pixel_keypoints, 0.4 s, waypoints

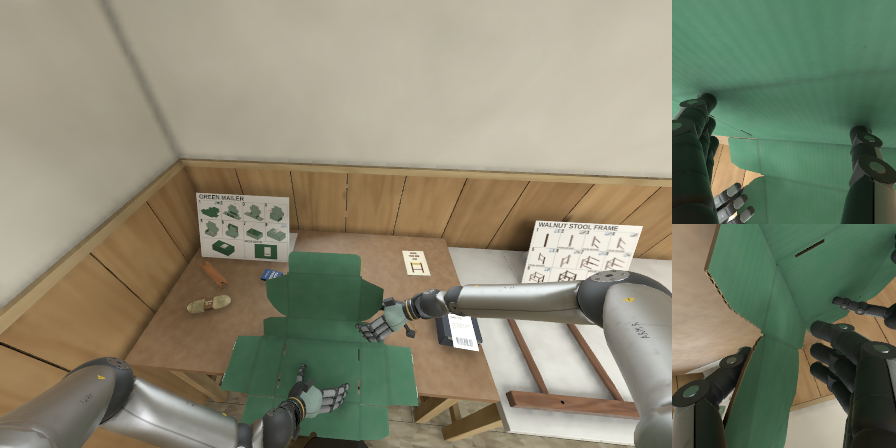R 97 321 779, -78 42 46, -27 44 -86, 52, tips 0 -37 145, 23 33 147, 0 33 147, -23 33 147. L -42 486 736, 39 14 91, -87 -28 42, 126, tips 0 75 145, 23 -70 148, 0 -74 147, -23 -74 147. Base. Head 0 43. Camera 1662, 0 -73 -68

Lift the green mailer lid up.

R566646452531647444531672464t500506499i500499500m500499500r500499500 L464761519468714514504750513t500495502i500494498 B500500500
